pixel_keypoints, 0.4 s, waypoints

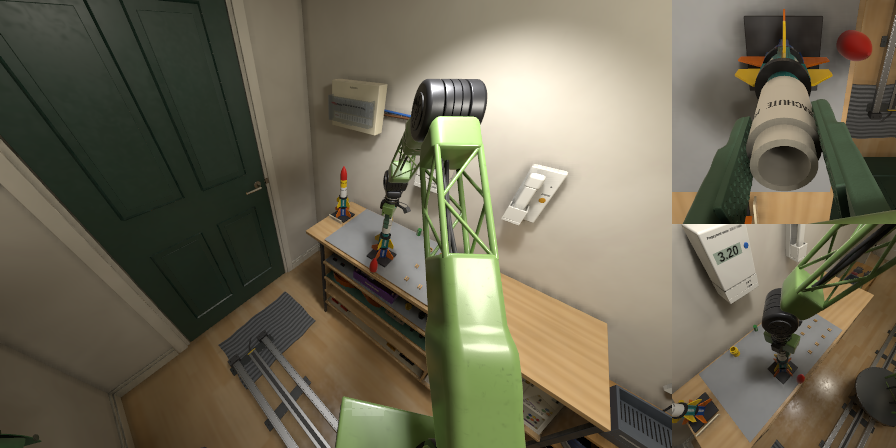R 251 5 1100, 0 78 63, -46 56 -69, 40. Base. Camera 931, 0 -78 -63

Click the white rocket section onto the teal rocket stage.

R553471501552497497549504506 B500500500
